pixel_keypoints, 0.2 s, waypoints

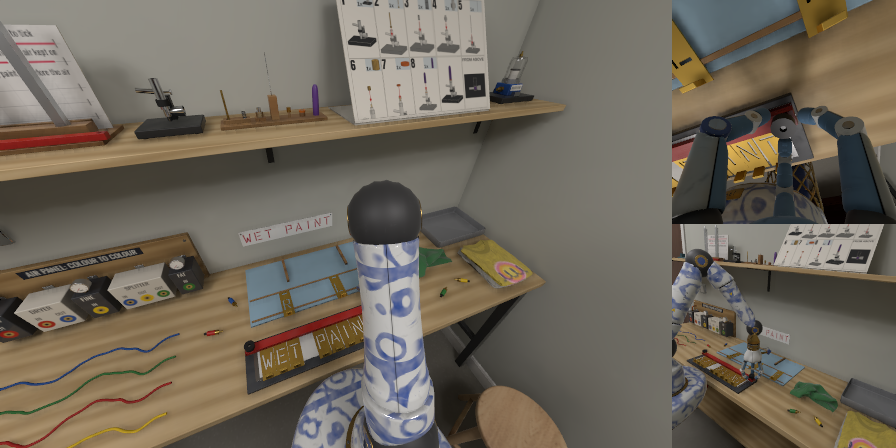R 127 260 767, 0 79 61, 87 31 -39, 37, tips 0 -26 147, 23 13 146, -22 14 147. Base. Camera 1577, 0 -78 -62

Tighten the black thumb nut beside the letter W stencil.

R541576488527605491547617487t500498500i502501500m497500500 B500500500
